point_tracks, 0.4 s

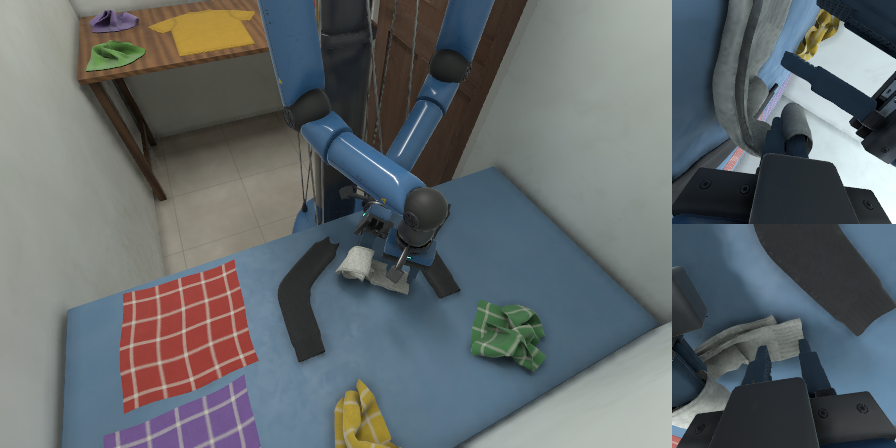R 144 110 737, -3 60 80, 94 28 -18, 36. L 50 80 728, -35 85 -40, 25 -32 -91, 6. Base. Camera 1444, 2 -61 -79
0: (410.7, 242.1, 0.641)
1: (387.2, 268.2, 0.742)
2: (411.6, 275.8, 0.732)
10: (374.4, 213.8, 0.776)
11: (359.7, 257.8, 0.716)
12: (356.0, 260.4, 0.740)
base: (0.000, 0.000, 0.000)

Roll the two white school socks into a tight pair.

0: (408.9, 242.7, 0.650)
1: (385.9, 268.5, 0.750)
2: (410.1, 276.0, 0.740)
10: (374.4, 213.7, 0.777)
11: (359.2, 257.9, 0.720)
12: (356.3, 259.9, 0.738)
base: (0.000, 0.000, -0.001)
